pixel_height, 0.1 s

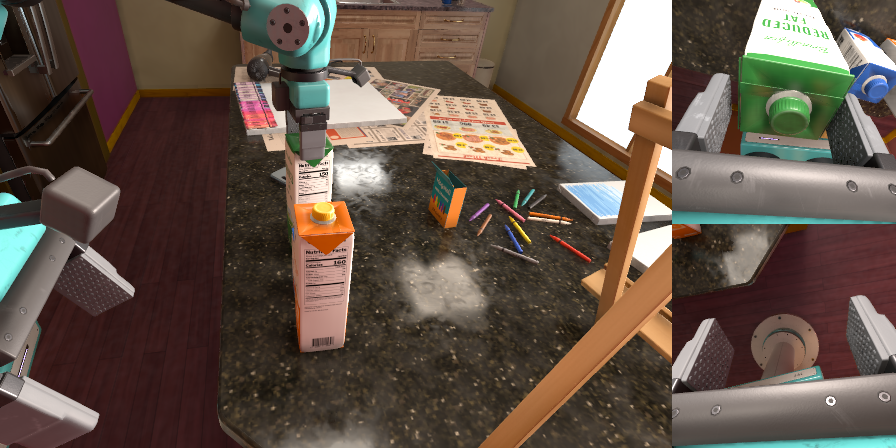R -161 242 170, 46 88 8, 18 0 -98, 94. L -38 290 617, 0 100 -1, 32 -1 -95, 79. Camera 512, 3 60 80, 100 -5 0

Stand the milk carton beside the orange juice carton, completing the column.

R082349271 L306152199500500500500
